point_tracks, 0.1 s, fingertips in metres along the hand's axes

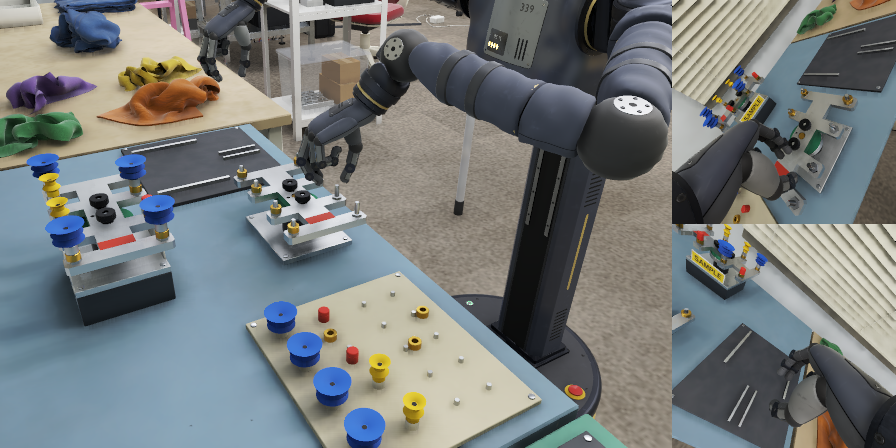R -217 -308 1203, 0 86 52, -87 25 -42, 37, tips 15 21 124, 24 72 125, 6 73 125, -10 40 66, -21 39 59. L -7 -79 950, -1 85 52, 100 0 1, 26, tips 15 -26 124, 23 -67 126, 7 -67 125, -10 -41 65, -22 -39 59. Base. Camera 547, 1 -85 -52
0: (222.6, 9.8, 1.141)
1: (241.4, 69.4, 1.215)
2: (214.9, 73.5, 1.191)
3 thumb: (0.015, 0.021, 0.124)
4 index: (0.024, 0.072, 0.125)
5 middle: (0.006, 0.073, 0.125)
6 ring: (-0.010, 0.040, 0.066)
7 little: (-0.021, 0.039, 0.059)
10: (330.8, 101.7, 0.888)
11: (345.0, 173.7, 0.950)
12: (316.1, 173.6, 0.950)
13 thumb: (0.015, -0.026, 0.124)
14 index: (0.023, -0.067, 0.126)
15 middle: (0.007, -0.067, 0.125)
16 ring: (-0.010, -0.041, 0.065)
17 little: (-0.022, -0.039, 0.059)
base: (0.000, 0.000, 0.000)

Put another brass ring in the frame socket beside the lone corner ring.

0: (222.6, 9.8, 1.141)
1: (241.3, 69.4, 1.215)
2: (214.8, 73.4, 1.191)
4 index: (0.024, 0.073, 0.125)
5 middle: (0.006, 0.073, 0.126)
7 little: (-0.021, 0.040, 0.059)
10: (344.4, 114.9, 0.853)
11: (358.0, 190.4, 0.911)
12: (328.6, 187.0, 0.920)
15 middle: (0.007, -0.068, 0.125)
16 ring: (-0.010, -0.041, 0.066)
17 little: (-0.021, -0.040, 0.059)
